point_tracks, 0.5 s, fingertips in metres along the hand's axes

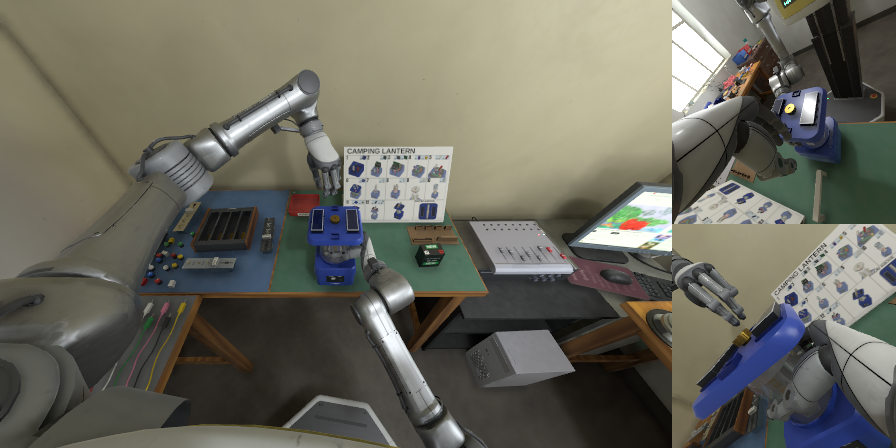R -4 46 670, -89 -16 43, 42 -65 63, 88, tips 10 0 134, 25 104 136, 7 104 135, -11 104 131. L -38 -105 656, 1 69 73, -60 -58 55, 30, tips 15 -28 134, 25 -74 136, 6 -74 135, -11 -43 71. Base. Head 8 46. Camera 679, 0 -69 -72
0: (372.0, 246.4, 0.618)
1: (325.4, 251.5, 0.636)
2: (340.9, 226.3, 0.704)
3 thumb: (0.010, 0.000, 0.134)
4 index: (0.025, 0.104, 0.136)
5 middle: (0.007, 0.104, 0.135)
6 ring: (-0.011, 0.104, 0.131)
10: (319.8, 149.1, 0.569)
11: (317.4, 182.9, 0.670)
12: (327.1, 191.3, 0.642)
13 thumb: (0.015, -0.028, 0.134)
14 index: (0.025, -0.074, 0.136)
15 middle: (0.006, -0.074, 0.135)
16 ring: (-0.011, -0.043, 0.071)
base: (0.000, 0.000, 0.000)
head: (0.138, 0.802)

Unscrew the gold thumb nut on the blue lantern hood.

0: (372.0, 246.5, 0.617)
1: (326.6, 249.6, 0.640)
2: (339.9, 227.9, 0.699)
3 thumb: (0.006, 0.024, 0.134)
4 index: (0.024, 0.095, 0.137)
5 middle: (0.008, 0.095, 0.135)
6 ring: (-0.011, 0.100, 0.132)
10: (332.4, 159.7, 0.499)
11: (330.3, 195.0, 0.602)
12: (334.9, 207.1, 0.569)
13 thumb: (0.015, -0.028, 0.135)
16 ring: (-0.011, -0.043, 0.070)
